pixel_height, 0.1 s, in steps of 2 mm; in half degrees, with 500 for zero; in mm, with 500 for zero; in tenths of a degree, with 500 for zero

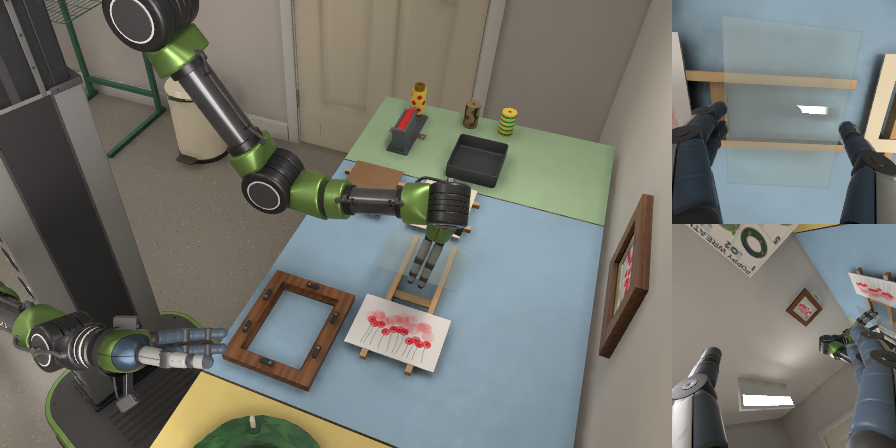R -173 690 463, 100 7 4, -8 71 70, 126, tips 0 -79 143, 12 78 144, -12 78 144. L 194 918 848, -15 99 7, 43 1 90, 122, tips 0 71 146, 12 -68 147, -12 -68 147. Base. Camera 1722, 0 69 72, 100 0 0

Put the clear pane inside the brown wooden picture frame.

R224357505521500511500t500500500i500500501m500500501 L411259410496522498485t500489503i500509503m500509503 B500500500
